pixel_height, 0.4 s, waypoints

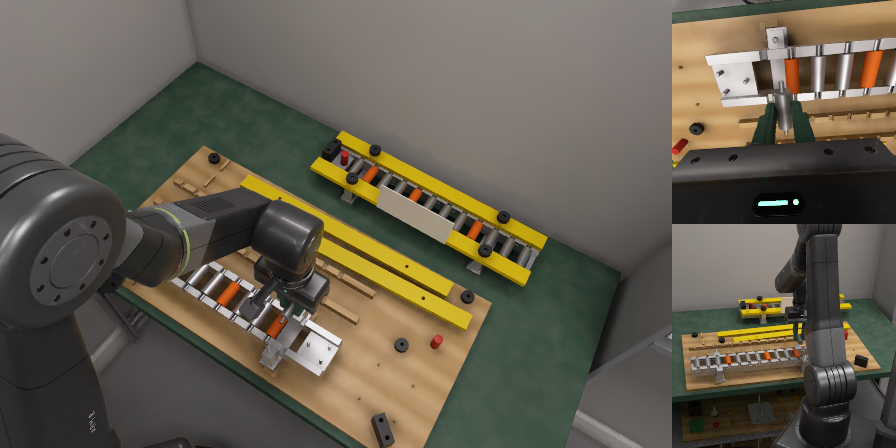R -23 792 349, 0 100 1, -85 0 52, 18. Base. Camera 905, 5 84 54, 100 -6 0

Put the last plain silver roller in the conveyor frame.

R293327090499500500482 B500500500
